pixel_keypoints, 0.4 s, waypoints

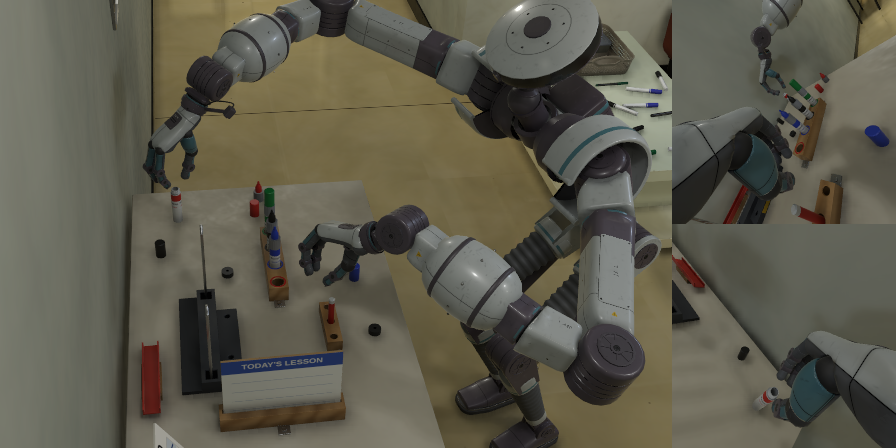R -387 -116 2143, -4 78 62, -84 31 -45, 32, tips 22 32 153, 33 84 155, 9 84 155. L -31 102 1893, -39 75 53, 74 60 -31, 22, tips 21 -37 153, 34 -79 155, 9 -79 155. Base. Camera 1384, 4 -78 -62

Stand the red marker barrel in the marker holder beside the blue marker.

R335364500350422501328432499t500500500i500501500m500501500 L503511482505584487483574484t500500500i500501499 B500500500
